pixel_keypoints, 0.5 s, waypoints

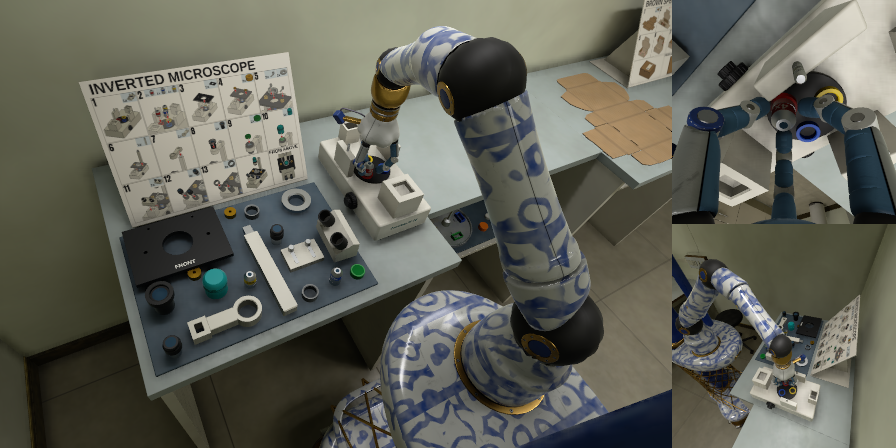R 78 -139 958, -14 61 78, 65 -54 54, 31, tips 0 -24 147, 20 12 146, -21 12 146. Base. Camera 754, 14 -61 -78

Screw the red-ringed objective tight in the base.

R543352501530424496533400506t500500499i500500500m500500500 B500500500
